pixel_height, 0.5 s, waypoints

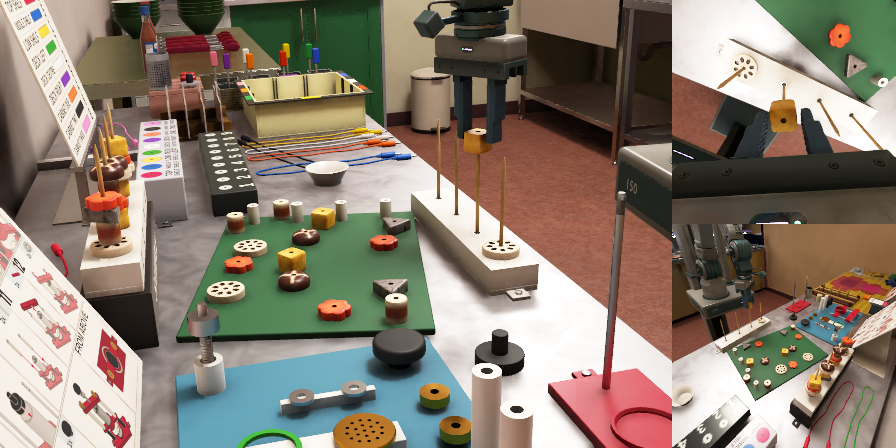R 172 247 982, 1 100 -1, -67 1 74, 36. Base. Camera 422, -2 35 94, 100 5 0

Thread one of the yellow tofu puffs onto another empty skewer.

R481111199 B500500500
